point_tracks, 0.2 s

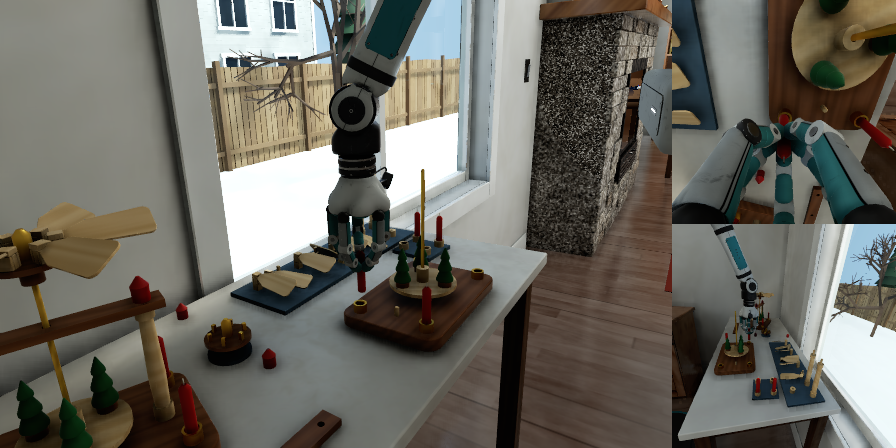R 42 62 794, 5 95 32, 4 31 -95, 9, tips 0 -11 146, 11 -4 147, 7 10 147, -8 10 146, -12 -4 147. Base. Camera 423, -5 -95 -31
0: (357.2, 190.9, 0.756)
1: (359.1, 256.6, 0.808)
2: (360.7, 263.2, 0.781)
3: (0.000, -0.011, 0.146)
4: (0.011, -0.004, 0.147)
5: (0.007, 0.010, 0.147)
6: (-0.008, 0.010, 0.146)
7: (-0.012, -0.004, 0.147)
base: (0.000, 0.000, 0.000)

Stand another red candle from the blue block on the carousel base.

0: (355.4, 198.5, 0.751)
1: (357.5, 265.4, 0.798)
2: (358.6, 270.1, 0.779)
3: (0.000, -0.001, 0.141)
4: (-0.005, 0.002, 0.137)
5: (-0.003, -0.003, 0.137)
6: (0.002, -0.003, 0.137)
7: (0.003, 0.001, 0.137)
